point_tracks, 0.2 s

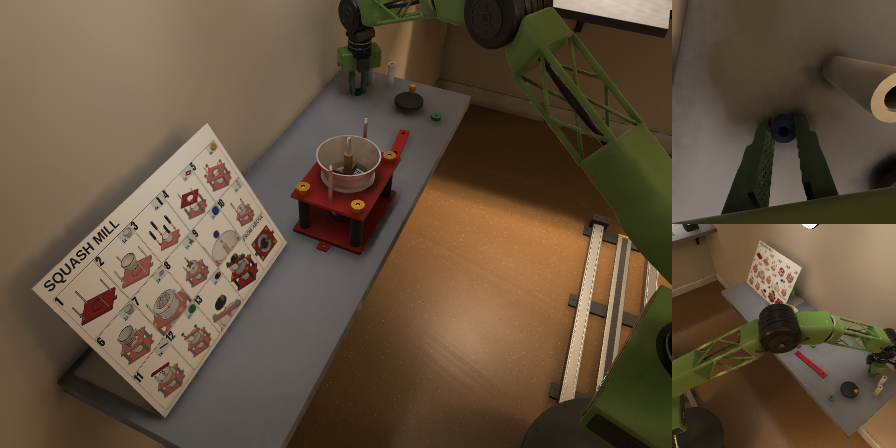R 62 -375 1550, -1 70 72, 96 -20 20, 21. Base. Camera 855, 1 -70 -72
0: (358.3, 53.9, 1.464)
1: (349.8, 93.5, 1.546)
2: (363.5, 91.3, 1.554)
base: (0.000, 0.000, 0.000)

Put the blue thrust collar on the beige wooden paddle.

0: (358.7, 49.0, 1.452)
1: (353.7, 88.5, 1.536)
2: (360.4, 87.5, 1.540)
